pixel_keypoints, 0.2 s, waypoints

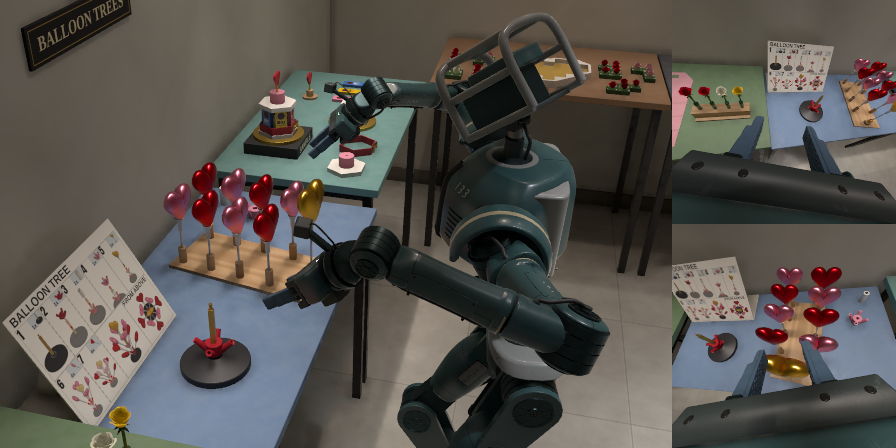R -52 -188 1943, -72 59 37, 2 -51 86, 48. L -84 108 1258, -67 32 67, 53 -43 73, 55. Base. Camera 1217, 1 -86 -51

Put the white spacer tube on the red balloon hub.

R513339500 L496568500 B504471518
